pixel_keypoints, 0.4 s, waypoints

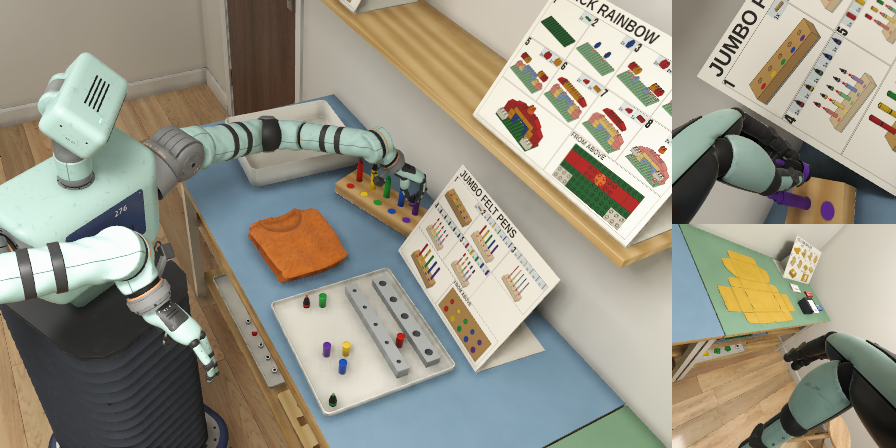R -230 209 1058, -5 74 67, 81 42 -41, 81, tips 13 -10 103, 18 89 104, 3 90 105. L 198 -68 1754, 3 69 72, -100 7 -3, 6, tips 11 -31 105, 18 -51 107, 4 -50 106. Base. Camera 2064, 5 -74 -67

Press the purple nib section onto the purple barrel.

R345622500331672500377720500 L583383525577435524584433525t501487496i500507498m500507496
